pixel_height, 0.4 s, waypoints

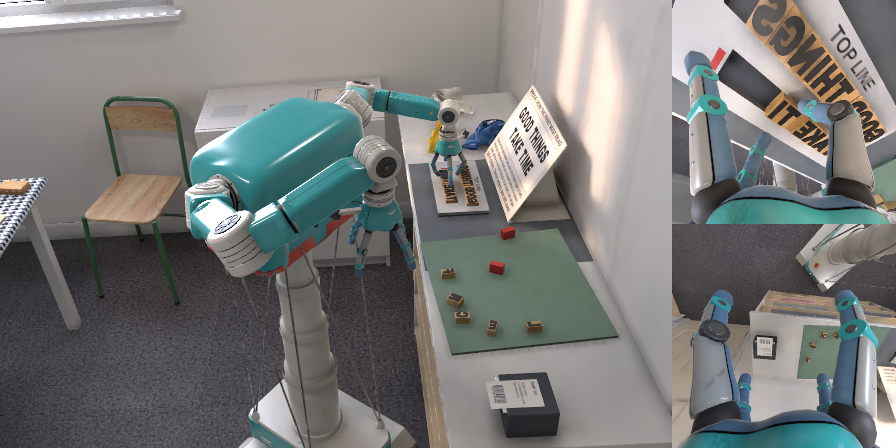R 25 850 1086, 0 100 0, 63 0 78, 126, tips 0 -73 123, 72 0 123, 0 72 123, -72 0 123. L 282 1231 1979, 0 100 -7, 100 0 -4, 46, tips 0 30 123, 89 0 115, 0 -30 123, -92 0 112. Base. Camera 1288, -4 58 81, 100 8 0

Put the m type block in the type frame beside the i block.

R380251439 L452177081500554501503t500501500i507500495m500499500r496500497 B500500500
